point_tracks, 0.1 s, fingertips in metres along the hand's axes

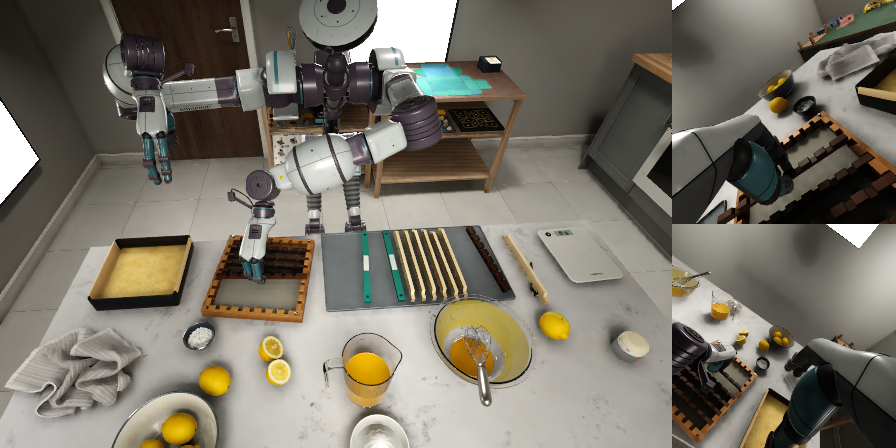R -424 -163 958, -1 72 69, 10 69 -72, 119, tips 21 -14 152, 30 130 154, 6 130 155. L -222 140 1078, 3 77 64, 9 -64 76, 6, tips 21 -46 153, 29 -72 154, 6 -71 154. Base. Camera 913, 0 -72 -70
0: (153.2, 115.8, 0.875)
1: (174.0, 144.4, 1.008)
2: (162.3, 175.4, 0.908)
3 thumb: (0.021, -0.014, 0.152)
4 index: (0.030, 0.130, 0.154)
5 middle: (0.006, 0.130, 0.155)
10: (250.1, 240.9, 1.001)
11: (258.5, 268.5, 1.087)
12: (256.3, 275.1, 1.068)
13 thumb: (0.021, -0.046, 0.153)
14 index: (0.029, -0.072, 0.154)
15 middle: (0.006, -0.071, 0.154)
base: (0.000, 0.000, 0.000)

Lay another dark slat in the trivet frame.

0: (153.5, 115.7, 0.875)
1: (174.3, 144.4, 1.007)
2: (162.6, 175.4, 0.908)
10: (248.3, 242.2, 1.004)
11: (256.2, 270.7, 1.088)
12: (254.5, 275.8, 1.072)
13 thumb: (0.022, -0.055, 0.150)
14 index: (0.030, -0.066, 0.152)
15 middle: (0.006, -0.069, 0.153)
